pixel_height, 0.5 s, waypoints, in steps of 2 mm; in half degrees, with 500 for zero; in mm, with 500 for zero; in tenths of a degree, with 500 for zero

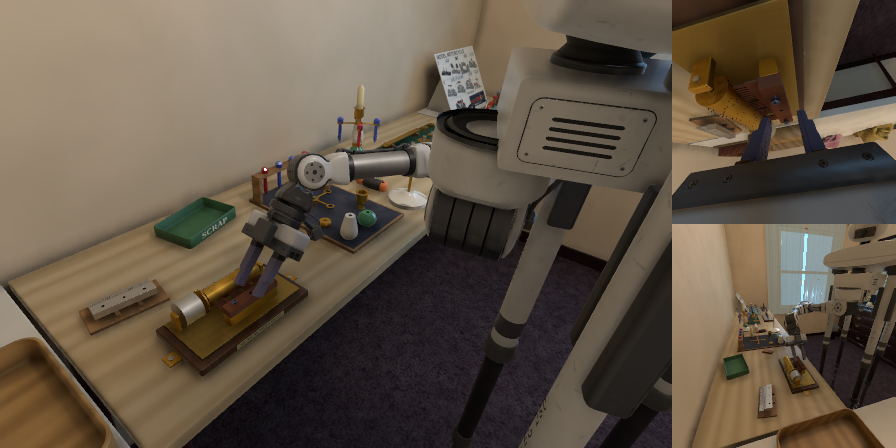R -128 470 533, -42 74 -52, 78 0 -62, 37. Base. Camera 1348, 2 54 84, 100 -5 0

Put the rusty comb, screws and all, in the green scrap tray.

R250288434500500500463 B500500500
